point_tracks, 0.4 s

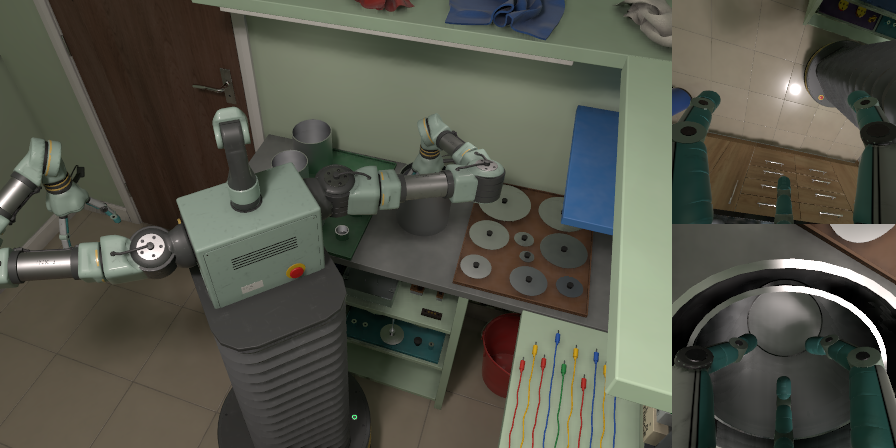R 281 -108 1749, 3 67 74, -43 68 -60, 58, tips 0 -41 146, 30 17 145, -30 17 145. L -635 13 1397, 3 68 74, 91 -33 26, 142, tips 0 82 147, 71 -41 147, -71 -41 147. Base. Camera 1351, -3 -68 -74
0: (427.6, 159.8, 1.661)
1: (428.2, 180.8, 1.773)
2: (419.9, 196.7, 1.726)
3: (0.000, -0.041, 0.146)
4: (0.030, 0.017, 0.145)
5: (-0.030, 0.017, 0.145)
10: (63.8, 194.2, 1.308)
11: (115.1, 217.9, 1.418)
12: (48.8, 239.2, 1.375)
13: (0.000, 0.082, 0.147)
14: (0.071, -0.041, 0.147)
15: (-0.071, -0.041, 0.147)
base: (0.000, 0.000, 0.000)

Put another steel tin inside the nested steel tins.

0: (428.4, 140.6, 1.609)
1: (428.8, 163.7, 1.721)
2: (420.6, 179.2, 1.675)
3: (0.000, -0.036, 0.139)
4: (0.030, 0.017, 0.138)
5: (-0.030, 0.017, 0.139)
10: (63.9, 194.2, 1.308)
11: (115.2, 217.8, 1.418)
12: (48.9, 239.1, 1.375)
